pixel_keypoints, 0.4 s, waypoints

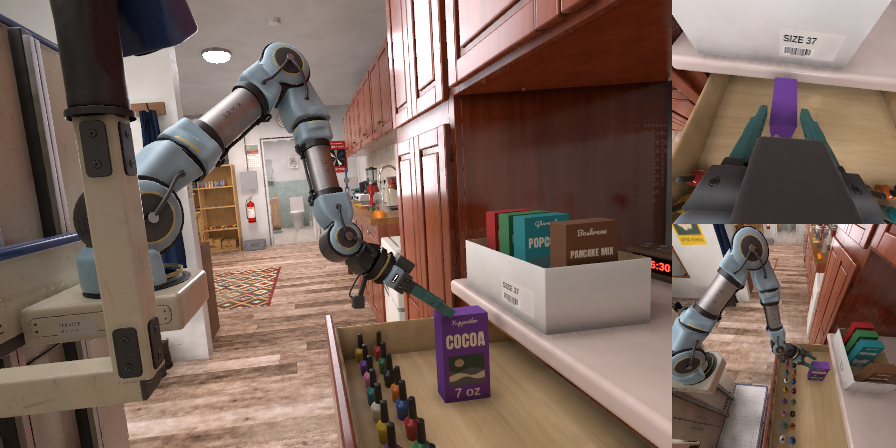R 211 163 740, 83 53 14, 9 11 -99, 48. Camera 1171, -8 -99 -12

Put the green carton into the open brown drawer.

R579467569617509564630516570
